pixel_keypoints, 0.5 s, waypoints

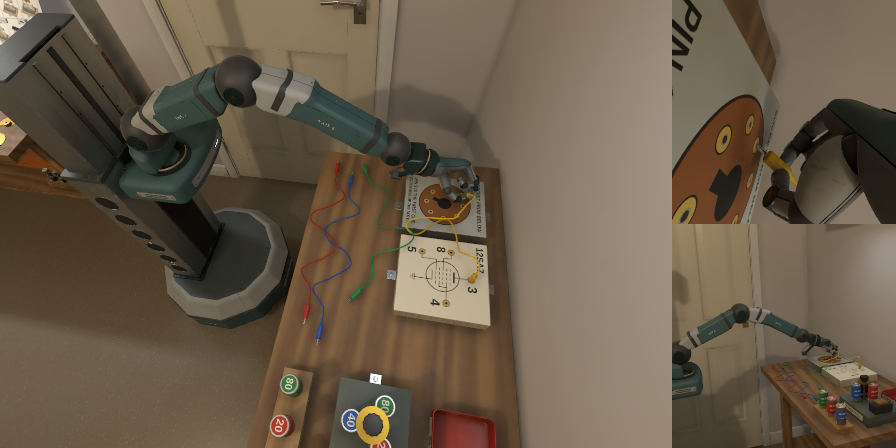R 333 -64 835, 55 83 13, 80 -56 20, 0, tips 18 35 105, 19 55 108, 7 44 63. Base. Camera 1556, -5 -52 -85

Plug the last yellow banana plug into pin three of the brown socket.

R606399505627463506633456506t503519488i505480485m500500501 B500500500
